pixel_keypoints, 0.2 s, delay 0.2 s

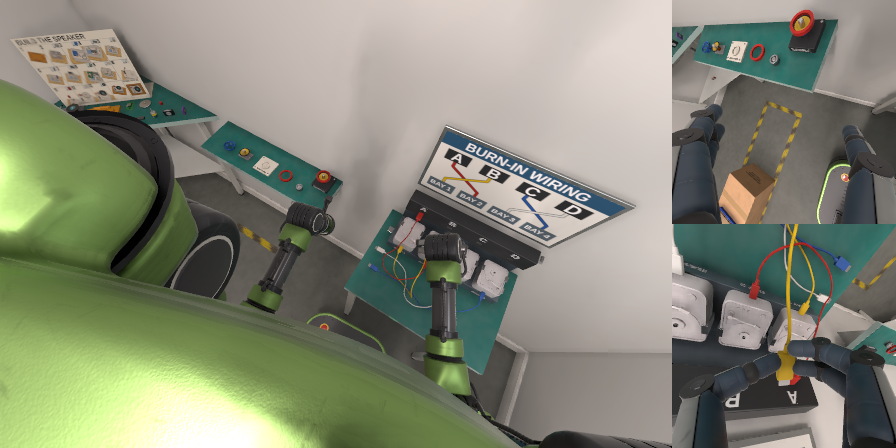R 301 74 865, -11 4 99, -99 -9 -10, 7, tips 0 -11 127, 12 12 130, -12 15 131. L -81 -27 915, -28 -19 94, 85 41 34, 126, tips 0 75 145, 12 -74 147, -12 -74 147. Base. Camera 998, 0 -43 -90

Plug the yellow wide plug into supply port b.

R627517525606530514601528516t500513492i500489494m500487493 L483496500i500500500m500500500 B500500500
